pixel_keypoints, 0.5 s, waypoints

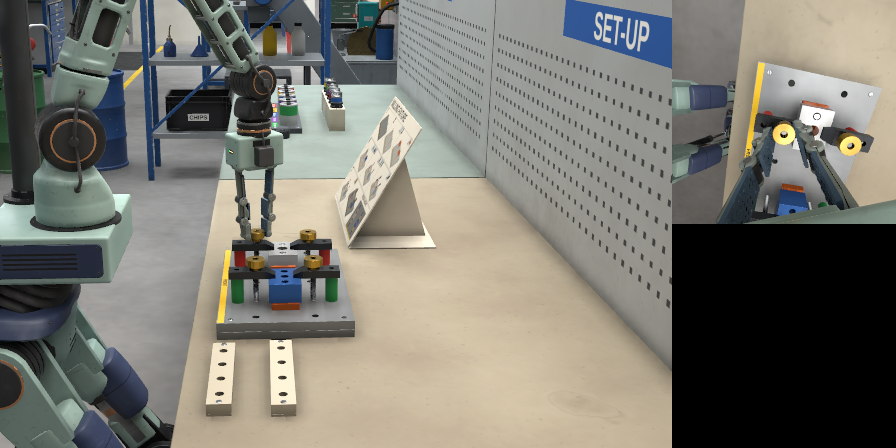R -154 5 1766, 0 96 29, 85 -15 50, 30. Base. Camera 630, 1 -96 -29

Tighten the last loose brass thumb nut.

R418412500411499514429505486 B500500500
